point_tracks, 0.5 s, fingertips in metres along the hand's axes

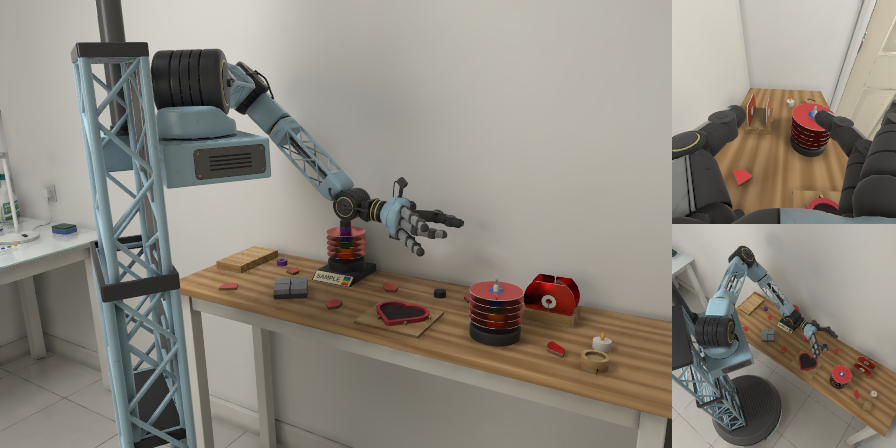R 278 10 1430, 84 24 -49, -54 24 -81, 86, tips 0 -60 176, 30 123 159, 0 50 178, -30 125 157. Camera 1403, -3 -97 -25
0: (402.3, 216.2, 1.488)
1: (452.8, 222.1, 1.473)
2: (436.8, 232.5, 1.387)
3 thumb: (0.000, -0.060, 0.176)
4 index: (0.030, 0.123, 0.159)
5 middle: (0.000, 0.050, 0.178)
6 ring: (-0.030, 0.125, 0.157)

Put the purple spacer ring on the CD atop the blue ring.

0: (382.5, 205.1, 1.521)
1: (427.8, 214.5, 1.533)
2: (423.5, 222.1, 1.460)
3 thumb: (0.000, -0.043, 0.176)
4 index: (0.030, 0.125, 0.157)
5 middle: (0.000, 0.039, 0.178)
6 ring: (-0.030, 0.124, 0.157)
